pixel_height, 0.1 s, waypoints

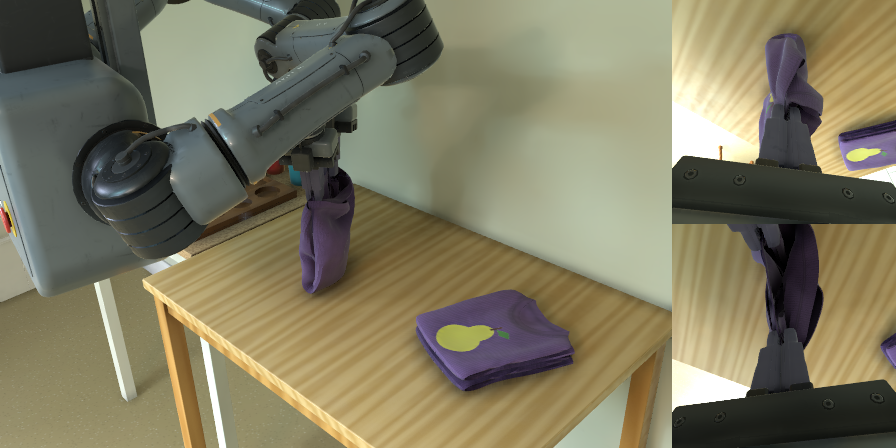R -68 572 1180, 5 98 19, 97 0 -25, 4. L -43 572 1280, -5 97 -22, 97 0 -25, 4. Base. Camera 777, -3 47 88, 100 5 0

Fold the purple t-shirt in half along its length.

R292195196500500500496 L308171197500499501496 B500500500
